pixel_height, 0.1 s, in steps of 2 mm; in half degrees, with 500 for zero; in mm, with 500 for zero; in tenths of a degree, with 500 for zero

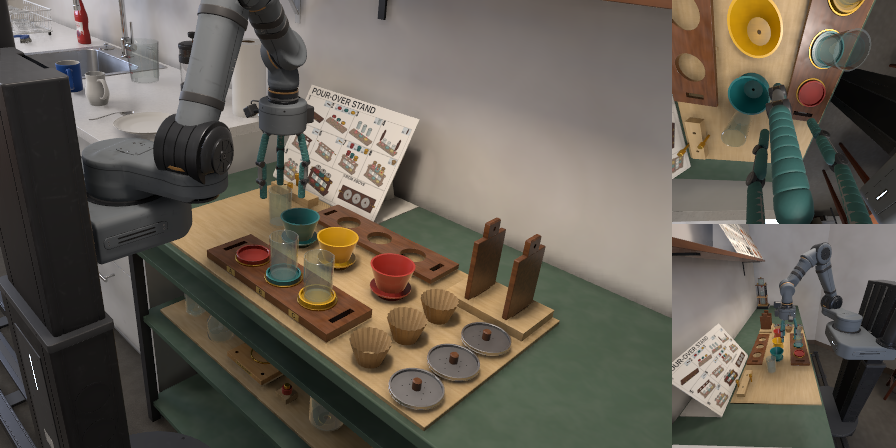R -93 541 1215, -1 100 -1, 15 0 -99, 80. Base. Camera 1500, 2 46 89, 100 -5 0

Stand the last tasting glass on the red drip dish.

R280179478501500500500 B500500500
